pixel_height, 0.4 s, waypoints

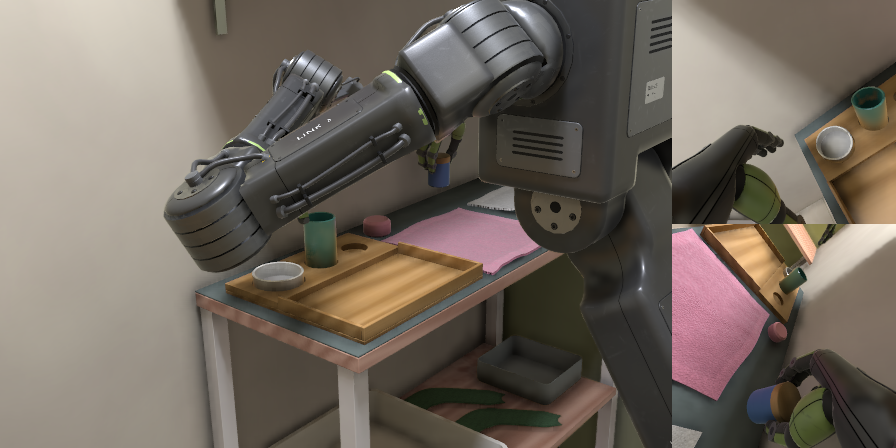R 196 444 1654, -17 97 18, -75 0 -66, 38, tips 15 19 124, 24 73 125, 6 72 125, -10 40 59, -21 39 53. L -104 366 1141, 0 100 0, 74 0 -67, 96, tips 15 12 123, 21 -106 124, 4 -106 125, -13 -107 122, -28 -104 102. Base. Camera 544, -1 33 95, 100 4 0

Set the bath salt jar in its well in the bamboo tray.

R417171106498532500485t502522495i499488498m500490497r500501498l500501499 L273208177 B500500500
